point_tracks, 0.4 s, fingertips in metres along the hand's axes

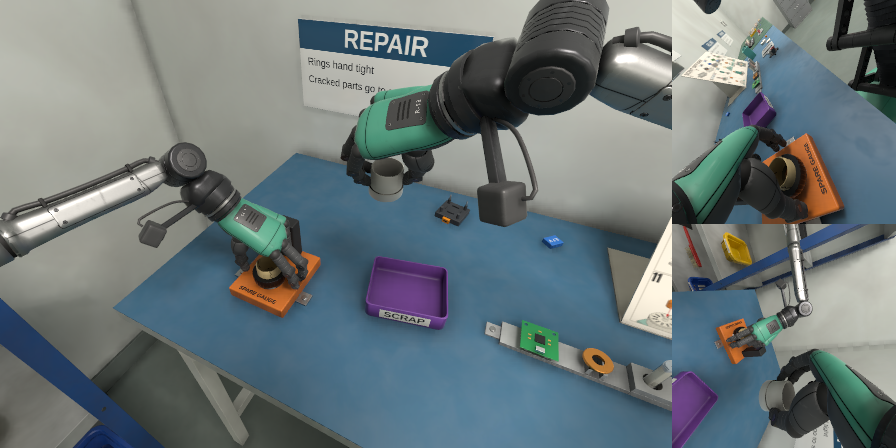R 64 -62 418, 12 27 96, -98 -15 16, 34, tips 15 21 124, 24 71 125, 6 70 125, -10 43 56, -22 42 51. L -113 82 569, 4 67 75, -95 -21 24, 83, tips 17 2 125, 24 -96 126, 6 -97 126, -10 -40 66, -21 -39 60. Base. Head 1 32. Camera 479, 0 -75 -66
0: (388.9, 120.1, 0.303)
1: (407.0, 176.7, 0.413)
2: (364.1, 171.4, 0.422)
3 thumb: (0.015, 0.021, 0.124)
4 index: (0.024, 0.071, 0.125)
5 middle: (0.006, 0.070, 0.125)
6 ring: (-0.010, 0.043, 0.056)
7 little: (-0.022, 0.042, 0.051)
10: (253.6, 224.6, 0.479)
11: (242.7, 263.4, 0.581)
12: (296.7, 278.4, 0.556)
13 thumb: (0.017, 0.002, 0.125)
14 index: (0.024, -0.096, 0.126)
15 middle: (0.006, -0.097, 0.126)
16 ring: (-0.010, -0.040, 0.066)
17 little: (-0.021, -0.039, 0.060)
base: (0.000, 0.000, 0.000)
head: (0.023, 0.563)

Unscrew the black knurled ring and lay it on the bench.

0: (389.0, 119.3, 0.303)
1: (401.1, 175.3, 0.414)
2: (370.0, 171.5, 0.421)
3 thumb: (0.016, 0.036, 0.121)
4 index: (0.023, 0.063, 0.123)
5 middle: (0.006, 0.063, 0.123)
6 ring: (-0.010, 0.042, 0.056)
7 little: (-0.021, 0.042, 0.051)
10: (251.8, 224.8, 0.476)
11: (239.4, 265.1, 0.576)
12: (297.3, 273.6, 0.560)
13 thumb: (0.015, 0.003, 0.125)
head: (0.025, 0.563)
